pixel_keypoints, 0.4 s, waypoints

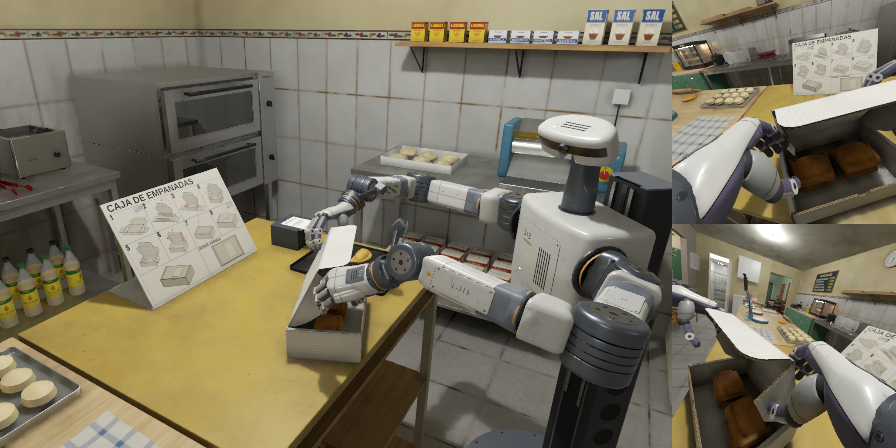R -18 62 1224, -10 96 -25, -79 -23 -57, 51, tips 15 15 124, 21 81 125, 4 79 125, -13 80 122, -27 82 109. L 10 160 1020, -13 62 77, 99 16 4, 45, tips 15 -16 124, 21 -77 125, 4 -76 125, -12 -77 121, -28 -80 109. Base. Camera 1568, 1 -93 -38

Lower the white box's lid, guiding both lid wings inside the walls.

R520490509510558513496545510t501501501i500497500m499500500l499500500 L530582489535635486502626486t500500500i501500501m500501500r500500500l500500500 B500500500
